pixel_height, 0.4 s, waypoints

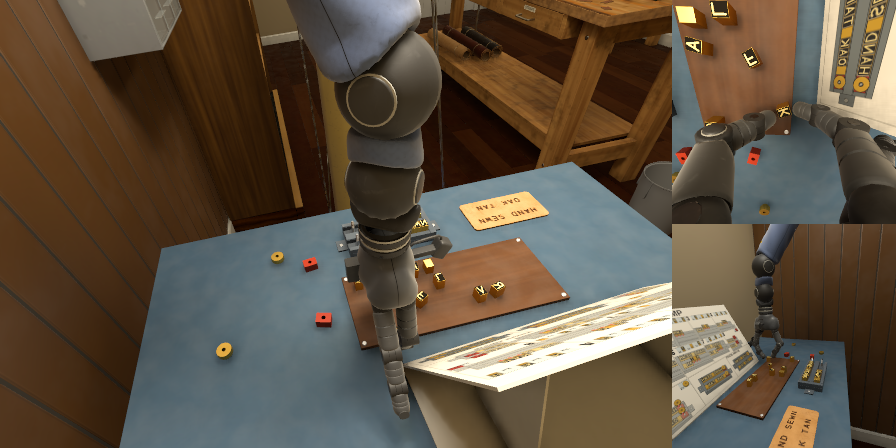R 28 484 299, 0 100 1, 17 0 -98, 73, tips 0 -22 176, 15 21 178, -15 125 156. Base. Camera 528, -7 68 73, 100 10 0

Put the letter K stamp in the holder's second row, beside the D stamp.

R385324038500500500499t500500500i500500500m500501499 B500500500
